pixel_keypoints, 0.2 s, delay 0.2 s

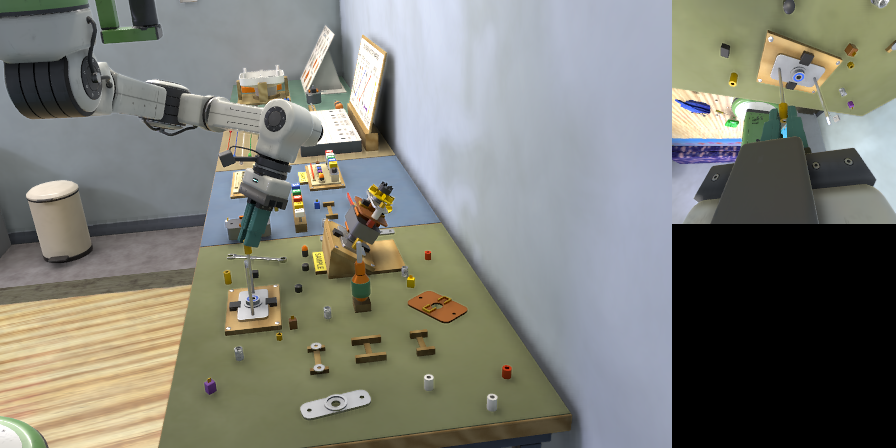R -161 27 1153, -31 94 12, 60 29 -75, 12. Base. Camera 608, -6 -91 -40

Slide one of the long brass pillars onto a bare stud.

R436477523415563518419569527 B500500500
